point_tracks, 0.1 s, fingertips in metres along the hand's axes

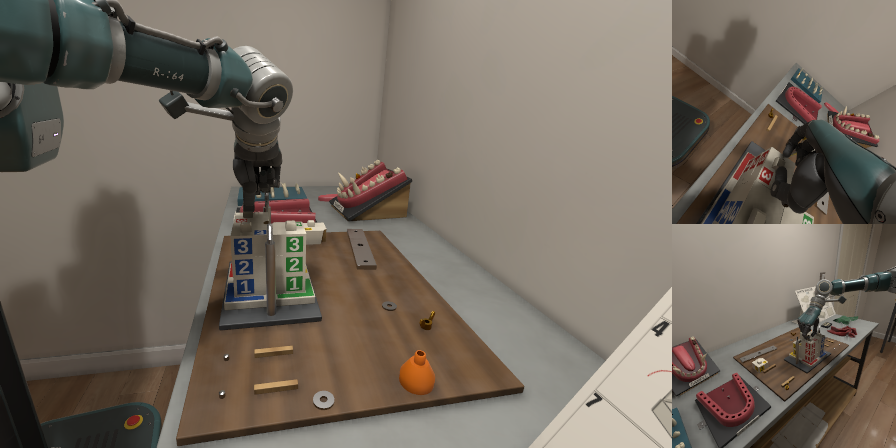R -147 -24 586, -4 94 33, -23 -33 91, 8, tips 18 31 107, 18 61 108, 7 45 62, -10 42 56, -22 41 51. Camera 1151, 5 -94 -34
0: (245.6, 137.0, 0.546)
1: (248.6, 211.6, 0.574)
2: (248.6, 206.8, 0.599)
3 thumb: (0.018, 0.031, 0.107)
4 index: (0.018, 0.061, 0.108)
5 middle: (0.007, 0.045, 0.062)
6 ring: (-0.010, 0.042, 0.056)
7 little: (-0.022, 0.041, 0.051)

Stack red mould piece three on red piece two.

0: (252.3, 118.0, 0.553)
1: (255.0, 193.2, 0.578)
2: (254.7, 188.1, 0.609)
3 thumb: (0.018, 0.026, 0.107)
4 index: (0.018, 0.068, 0.108)
5 middle: (0.007, 0.043, 0.067)
6 ring: (-0.010, 0.041, 0.059)
7 little: (-0.022, 0.040, 0.053)
